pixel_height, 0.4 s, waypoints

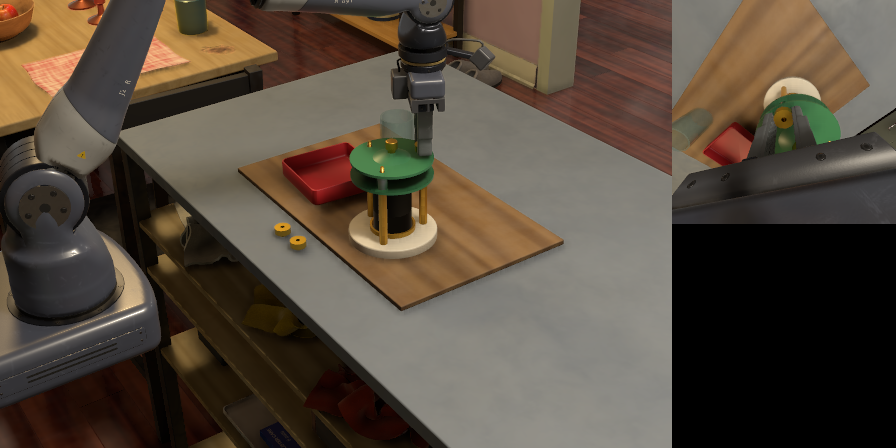R 100 679 1331, 0 100 0, 5 0 -100, 23. Base. Camera 842, -2 52 85, 100 4 0

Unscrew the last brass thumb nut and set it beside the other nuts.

R423141164499402501477
